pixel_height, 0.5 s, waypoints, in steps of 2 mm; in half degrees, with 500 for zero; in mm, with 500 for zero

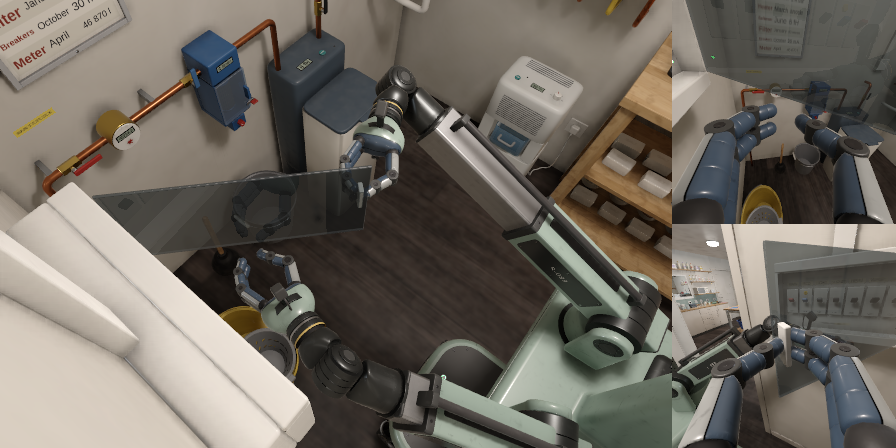R 51 629 404, -29 0 -96, -96 0 29, 3, tips 0 -8 144, 12 12 147, -12 12 147. L -136 739 320, -60 16 78, 79 -3 61, 19, tips 0 21 146, 12 -16 147, -12 -16 147. Camera 1951, 1 88 48, 100 -1 0

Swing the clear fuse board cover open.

R370168658504524497521t500487501i500509500m500509499 L251242646510493511481t500480492i500515494m500515494
